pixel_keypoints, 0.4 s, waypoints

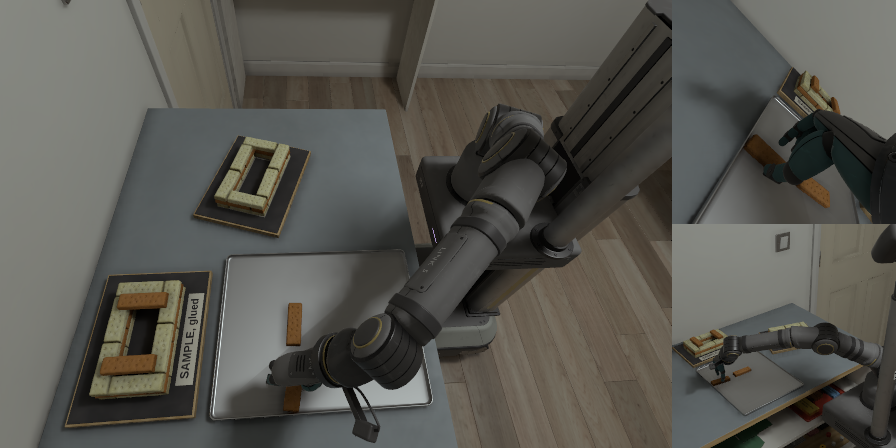R -64 242 553, -7 55 83, -99 -12 -1, 19, tips 13 17 105, 13 61 106, 5 36 62. Base. Camera 631, 6 -55 -83

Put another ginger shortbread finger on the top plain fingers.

R456713527472740523443735522m500500500
